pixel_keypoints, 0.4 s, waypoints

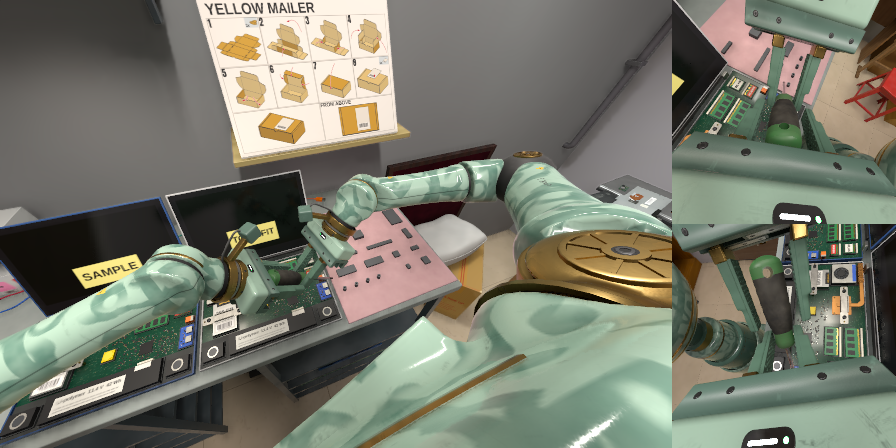R -73 112 486, -57 79 23, -58 -58 57, 27. L -95 114 464, 58 19 79, 58 59 -56, 52. Base. Head -36 46. Camera 586, 0 -69 -72

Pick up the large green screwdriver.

R497511500468580516463570485 L400580499456586531451574469 B500500500 E501500
